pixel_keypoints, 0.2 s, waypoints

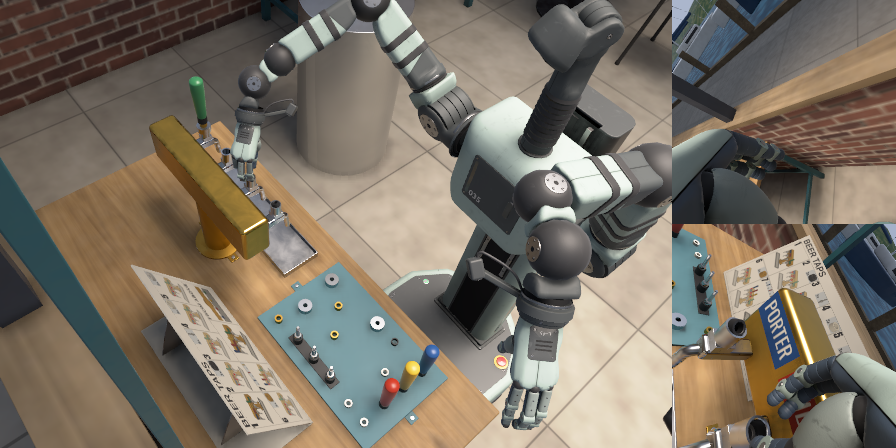R -195 -123 1265, -6 57 82, -24 79 -57, 25, tips 12 21 105, 20 59 106, 5 59 105, -8 34 52. L 225 209 724, -7 58 81, 8 -81 59, 81, tips 13 10 103, 18 -89 104, 3 -89 105, -11 -90 102. Base. Camera 1237, 7 -58 -81

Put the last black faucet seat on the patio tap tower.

R426363487432406489426432486t501496500i500502500m500501500r500500503 L703681500666682500674793500 B500500500
